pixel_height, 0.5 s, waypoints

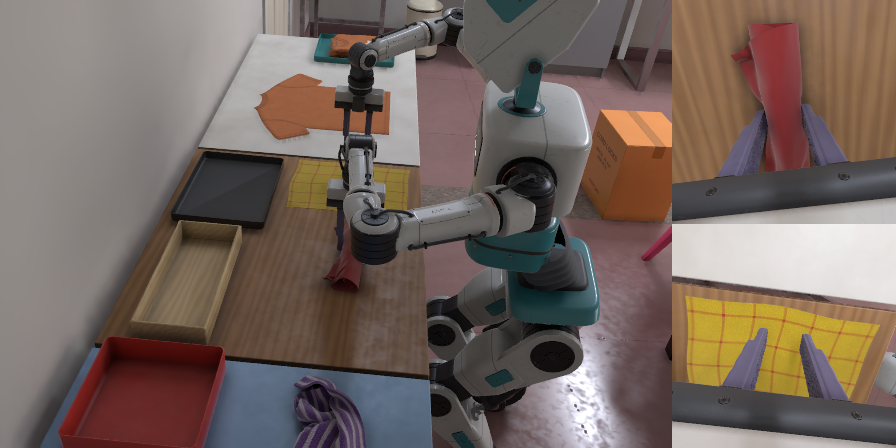R 101 885 1640, 0 100 0, 99 0 -10, 43. L 86 942 1251, 0 100 0, 100 0 -8, 45. Base. Camera 964, 3 58 82, 100 -5 0

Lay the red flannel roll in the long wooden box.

L352240035500500500473 B500500500
